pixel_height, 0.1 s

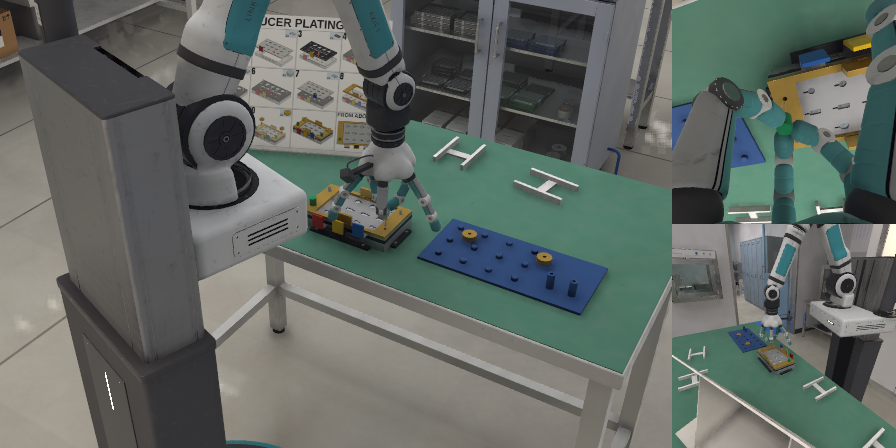R 85 845 1298, 0 100 0, 20 0 98, 10, tips 0 -12 132, 94 -31 143, 8 11 132, -8 11 132, -94 -31 143. Base. Camera 919, 0 56 83, 100 1 0

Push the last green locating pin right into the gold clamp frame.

R385211074500500500490t500502499i500500500m498497498r503498498l500500500
